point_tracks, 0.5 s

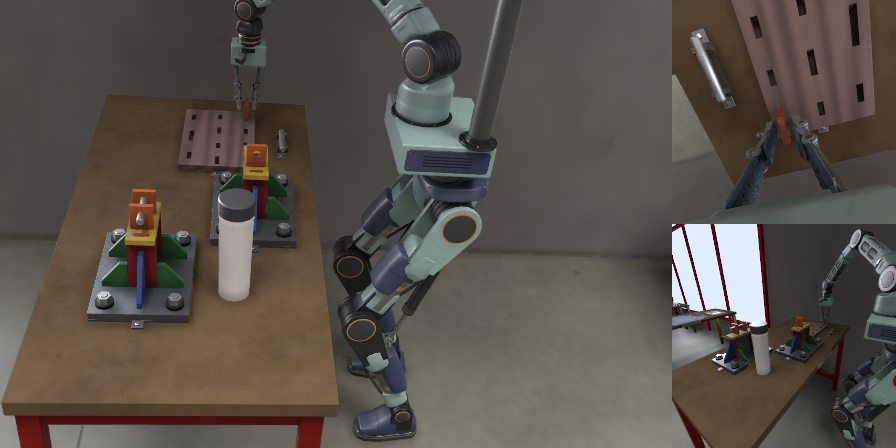R -256 -350 2268, -10 82 57, -99 -4 -12, 27. Base. Camera 1839, 10 -82 -56
0: (247.3, 61.8, 2.199)
1: (254.0, 101.3, 2.271)
2: (237.4, 100.3, 2.265)
base: (0.000, 0.000, 0.000)

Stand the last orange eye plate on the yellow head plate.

0: (247.4, 61.7, 2.199)
1: (249.3, 100.9, 2.269)
2: (242.3, 100.5, 2.266)
